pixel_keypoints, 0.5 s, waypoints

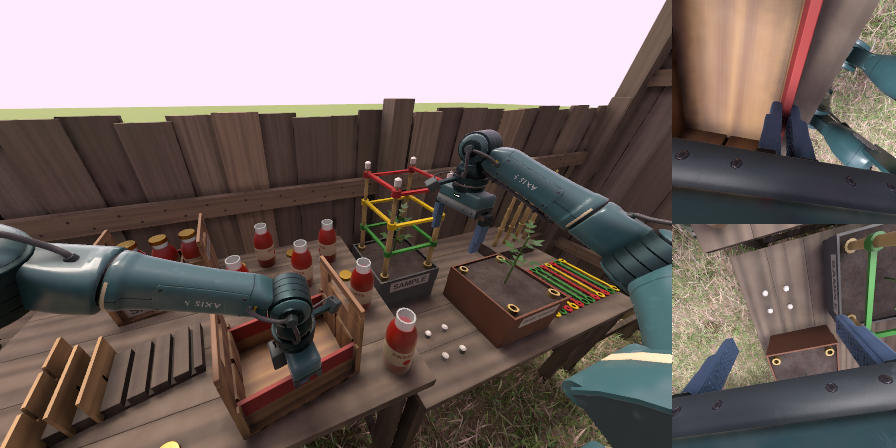R 291 25 555, 0 87 49, -34 -47 82, 110. L -68 291 437, 0 86 50, 47 44 -76, 7. Base. Camera 564, 0 -87 -50

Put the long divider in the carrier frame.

R629446500 L458662494469736477460703511 B499500500
